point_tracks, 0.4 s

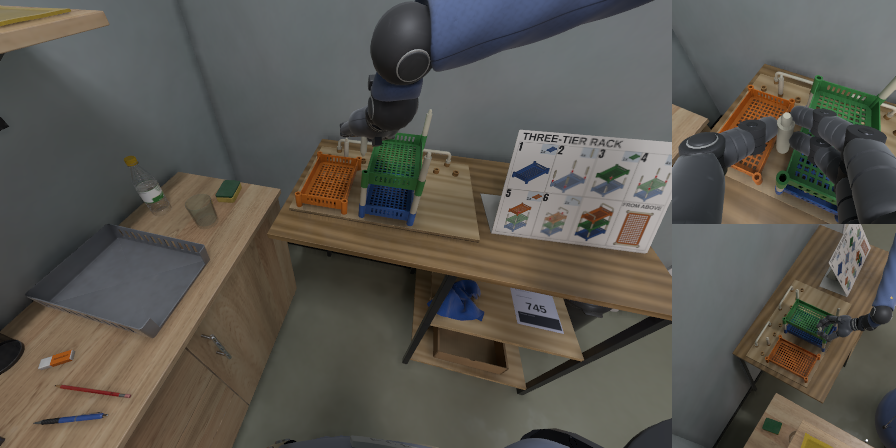R 74 -236 697, -6 -18 98, 100 -7 5, 11, tips 0 -17 176, 15 16 178, -15 17 178. Base. Camera 629, 0 -69 -72
0: (373.4, 121.7, 0.579)
1: (358.0, 130.8, 0.696)
2: (369.8, 130.1, 0.698)
3: (0.000, -0.017, 0.176)
4: (0.015, 0.016, 0.178)
5: (-0.015, 0.017, 0.178)
base: (0.000, 0.000, 0.000)

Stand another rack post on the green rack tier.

0: (378.3, 131.5, 0.572)
1: (363.3, 139.6, 0.689)
2: (371.1, 139.1, 0.690)
3: (0.000, -0.009, 0.173)
4: (0.015, 0.009, 0.175)
5: (-0.015, 0.011, 0.176)
